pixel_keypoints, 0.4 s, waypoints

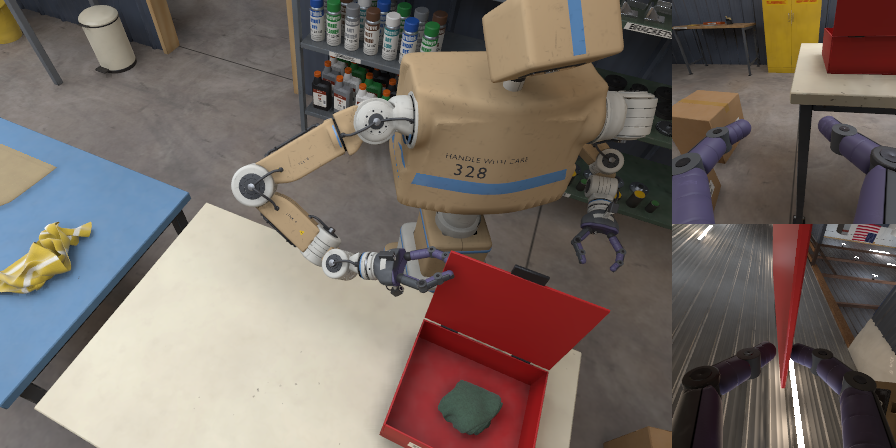R 218 87 840, 88 -1 -47, 34 -68 65, 10, tips 0 -15 144, 0 12 144. L 676 100 1115, -29 86 -43, -96 -25 16, 58, tips 0 38 146, 0 -37 147. Base. Camera 1025, 1 -60 -80

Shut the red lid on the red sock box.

R548575483602603475608573478t500496502i500509503 L761497499742550500777563500t500501500i500499500 B500501500
